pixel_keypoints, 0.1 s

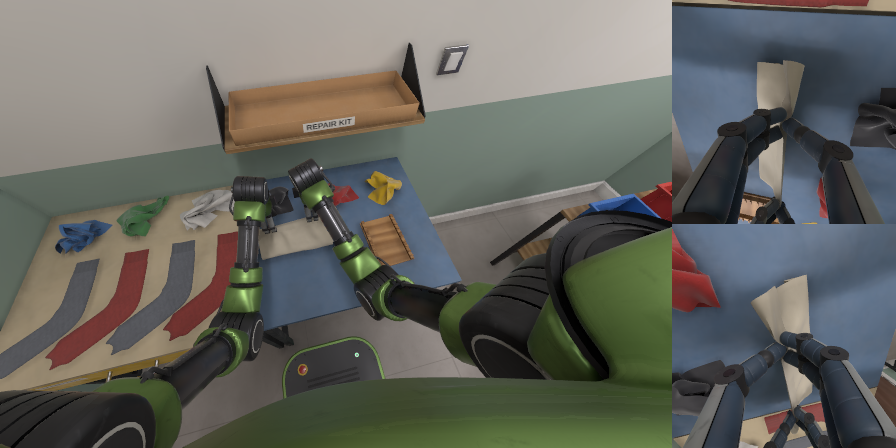R -84 -27 844, 3 66 75, 20 73 -65, 0, tips 0 -6 146, 12 4 147, -12 5 147. L -224 11 833, 4 66 75, -23 -73 65, 0, tips 0 6 146, 12 -6 147, -12 -6 148. Base. Camera 1604, 0 -52 -85

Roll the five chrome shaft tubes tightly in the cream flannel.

R470444538475480532475489523t500518490i500485492m500485492 L426460536434498525435503525t500481490i500515493m500516493 B500500500
